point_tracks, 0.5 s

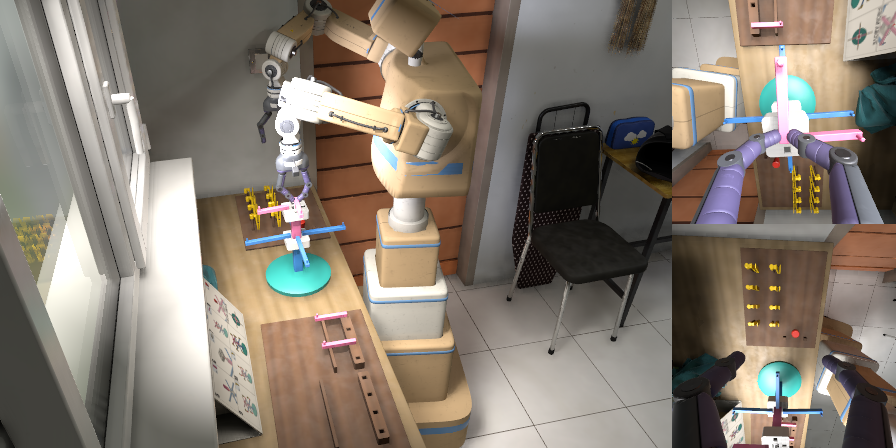R -186 -287 1883, 0 83 56, 97 -14 20, 90, tips 0 -53 146, 0 53 147. L -116 -76 1641, 4 83 55, -97 16 -17, 5, tips 0 11 144, 0 -10 146. Base. Camera 1177, -1 -82 -57
0: (276.5, 102.1, 1.816)
1: (262.2, 138.2, 1.872)
2: (295.1, 134.6, 1.894)
3: (0.000, -0.053, 0.146)
4: (0.000, 0.053, 0.147)
10: (291.2, 159.3, 1.575)
11: (290.6, 197.2, 1.639)
12: (299.0, 195.9, 1.643)
13: (0.000, 0.011, 0.144)
14: (0.000, -0.010, 0.146)
base: (0.000, 0.000, 0.000)

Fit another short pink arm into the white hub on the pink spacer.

0: (276.5, 102.1, 1.816)
1: (262.3, 138.2, 1.873)
2: (295.0, 134.6, 1.894)
3: (0.000, -0.054, 0.146)
10: (291.2, 161.7, 1.579)
11: (291.8, 199.5, 1.643)
12: (298.6, 198.3, 1.646)
13: (0.000, -0.018, 0.127)
14: (0.000, 0.033, 0.114)
base: (0.000, 0.000, 0.001)
